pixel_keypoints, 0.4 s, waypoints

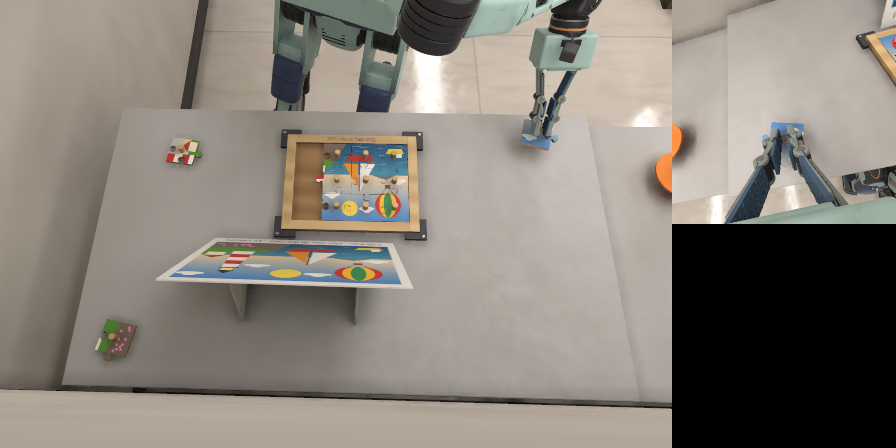R 421 -202 949, 2 81 59, -100 1 2, 10. Base. Camera 895, -1 -35 -94

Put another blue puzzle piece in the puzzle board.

R657300454653388458643389457 B500500500
